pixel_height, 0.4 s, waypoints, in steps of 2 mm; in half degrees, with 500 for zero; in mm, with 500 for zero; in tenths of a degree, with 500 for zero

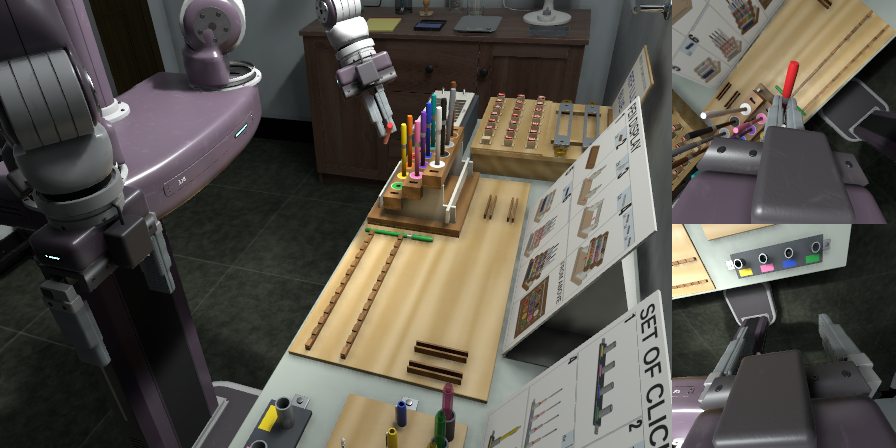R -234 365 402, 0 100 0, -35 0 -94, 94. L 57 415 902, 32 85 -42, -95 25 -21, 8. Base. Camera 1459, -4 56 83, 100 8 0

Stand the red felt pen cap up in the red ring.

R128313547500500500500 L383114522482451501492 B500500500
